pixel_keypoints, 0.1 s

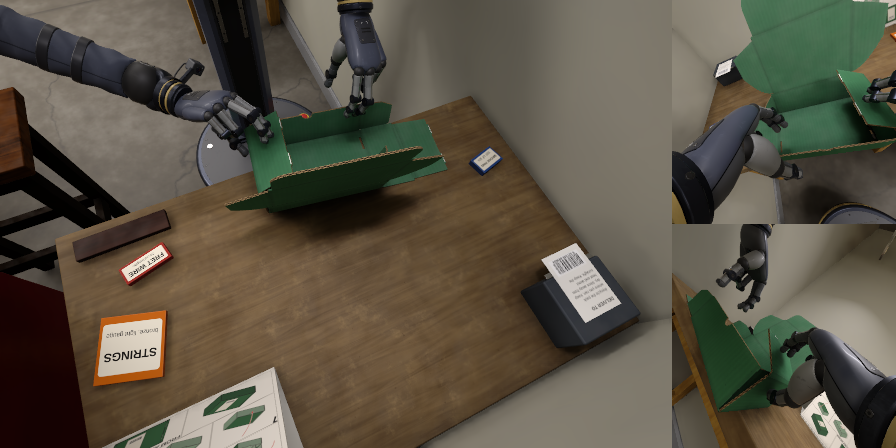R -152 -150 646, 61 69 38, 67 -20 -71, 63, tips 15 8 124, 24 86 125, 6 86 125, -10 40 66, -21 39 60. L 9 -244 668, -30 50 81, -51 -80 31, 68, tips 16 -5 127, 24 -88 125, 6 -88 125, -10 -40 66, -22 -39 59. Base. Camera 631, 5 -39 -92

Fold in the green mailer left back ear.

R368295500407388497428365504t500501500i500499501m500500500r500501499l500500500 L522220501493289502512330503t499499498i500512500m500512500r500500500l500500500
